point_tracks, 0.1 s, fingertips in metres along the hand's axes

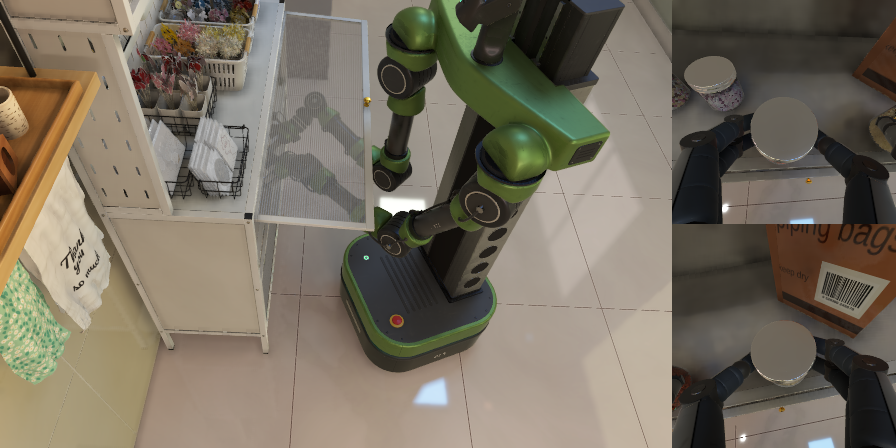R -253 -280 1770, -79 28 54, 13 -78 61, 48, tips 0 -32 145, 12 33 147, -12 33 147. L -253 -156 1679, -80 28 53, 13 -78 61, 47, tips 0 32 145, 12 -31 146, -12 -33 146. Camera 1798, 6 -60 -80
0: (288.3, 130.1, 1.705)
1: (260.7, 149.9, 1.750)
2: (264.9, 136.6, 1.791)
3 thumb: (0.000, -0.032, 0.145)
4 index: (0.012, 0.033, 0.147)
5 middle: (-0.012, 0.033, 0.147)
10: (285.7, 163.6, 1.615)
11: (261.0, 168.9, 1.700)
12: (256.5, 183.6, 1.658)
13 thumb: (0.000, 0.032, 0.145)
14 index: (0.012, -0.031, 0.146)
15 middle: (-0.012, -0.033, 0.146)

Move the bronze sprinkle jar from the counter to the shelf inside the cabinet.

0: (277.9, 130.3, 1.705)
1: (251.7, 148.3, 1.758)
2: (256.0, 137.9, 1.790)
3 thumb: (0.000, -0.015, 0.141)
4 index: (0.012, 0.018, 0.144)
5 middle: (-0.012, 0.017, 0.143)
10: (273.8, 162.6, 1.615)
11: (251.0, 169.1, 1.701)
12: (246.4, 180.4, 1.669)
13 thumb: (0.000, 0.015, 0.140)
14 index: (0.012, -0.018, 0.143)
15 middle: (-0.012, -0.019, 0.143)
